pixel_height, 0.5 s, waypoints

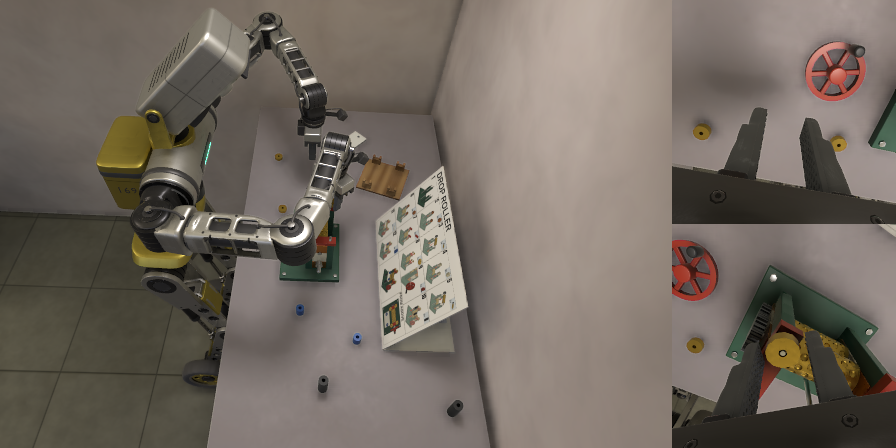R 46 992 810, -1 100 0, 66 0 -75, 36. L -11 1014 1021, 0 100 0, 0 0 -100, 29. Base. Camera 1166, 5 80 59, 100 -6 0

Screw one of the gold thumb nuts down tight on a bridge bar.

R330200173500468500464 L312151152 B500500500
